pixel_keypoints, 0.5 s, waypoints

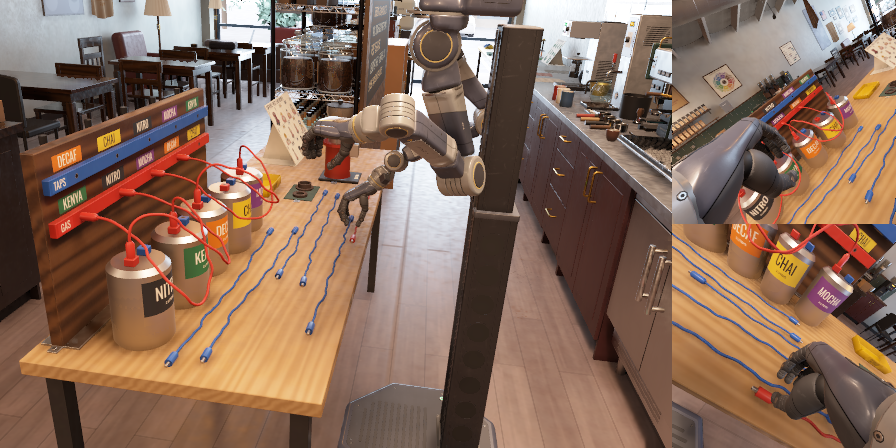R 52 -7 1811, -10 95 29, -99 -13 9, 21, tips 15 29 125, 21 65 125, 4 65 126, -13 65 122, -28 67 109. L -26 -145 1252, -35 67 66, 69 66 -30, 27, tips 15 -26 124, 21 -67 125, 4 -68 125, -12 -68 122, -27 -70 109. Base. Camera 734, 4 -93 -37

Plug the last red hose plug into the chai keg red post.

R522465510525520510509516511t500500500i500499500m500499500r500500500l500500500 L507336500496411499479390501t500500500i500500500m500501500r500499500l500500500 B500500500
